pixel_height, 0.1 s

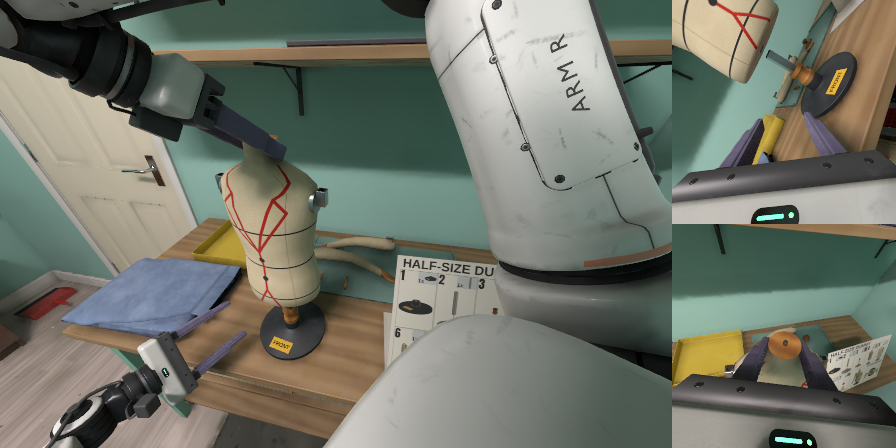R -118 97 372, 46 58 67, 83 0 -56, 56. L -259 509 335, 55 15 82, 43 79 -44, 75. Base. Head -47 33. Camera 594, 0 55 84, 100 0 0

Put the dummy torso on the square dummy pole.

R262148496500500500490 L231320085 B500500500
